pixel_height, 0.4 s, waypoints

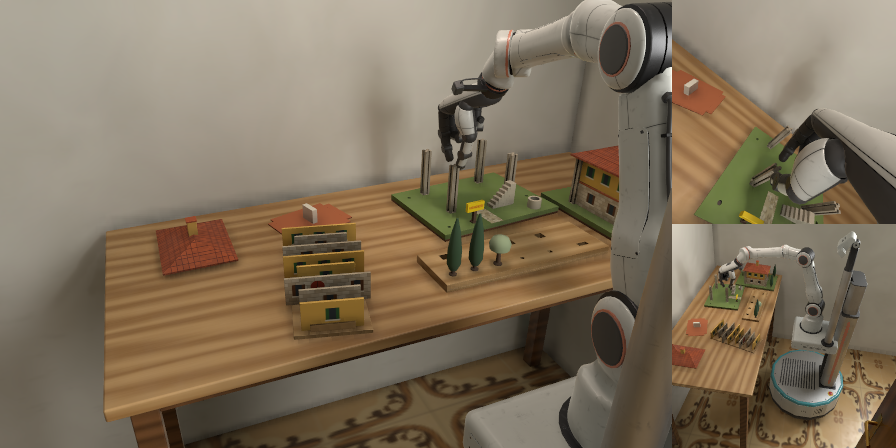R 265 462 1215, 0 100 3, -39 -2 92, 10, tips 22 44 176, 22 89 178, 9 62 103, -14 58 91, -30 55 83. Base. Camera 621, -1 46 89, 100 3 0

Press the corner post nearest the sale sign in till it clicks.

R454154164500500500500t500501501i500500500m499500503r500500502l500500501
